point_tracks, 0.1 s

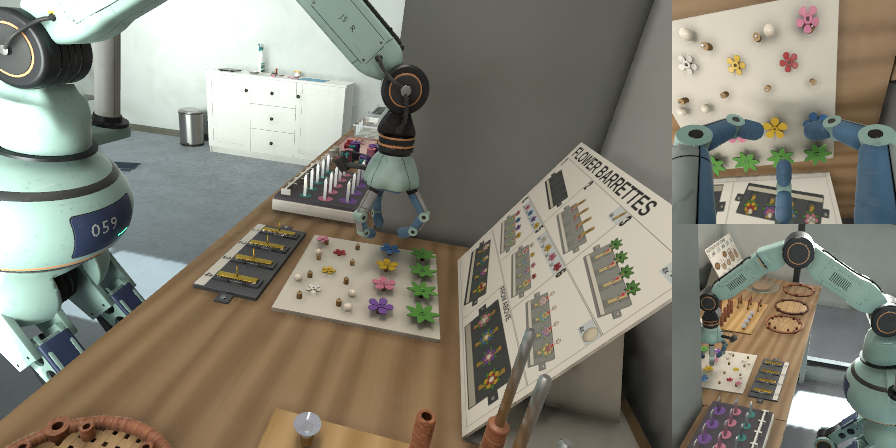R 86 16 739, -8 91 40, 76 -21 62, 49, tips 0 -32 133, 28 16 133, -28 16 133. Base. Camera 383, 8 -91 -41
0: (391.4, 168.0, 0.690)
1: (369.0, 236.1, 0.718)
2: (395.0, 227.8, 0.760)
3: (0.000, -0.032, 0.133)
4: (0.028, 0.016, 0.133)
5: (-0.028, 0.016, 0.133)
base: (0.000, 0.000, 0.000)

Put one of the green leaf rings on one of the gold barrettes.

0: (418.9, 171.7, 0.713)
1: (394.7, 236.8, 0.743)
2: (422.4, 230.6, 0.778)
5: (-0.028, 0.017, 0.133)
